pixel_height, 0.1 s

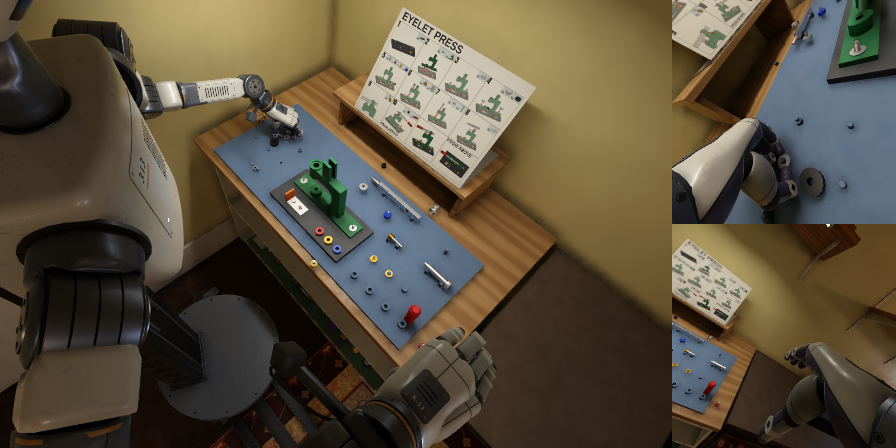R 135 478 84, 27 94 21, 75 -35 56, 96, tips 15 -12 123, 21 106 124, 4 106 125, -13 107 122, -28 104 102. L -121 948 910, 0 100 0, -100 0 6, 9, tips 17 -29 107, 18 -62 108, 7 -44 74, -10 -40 66, -21 -39 59. Base. Camera 961, 4 86 52, 100 -5 0

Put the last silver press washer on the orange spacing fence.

R426367484t500500500i500500500m500500500r500500500l500500500 L287137016500500500496t500498498i501505498m500500497r500500497l500500498 B500500500
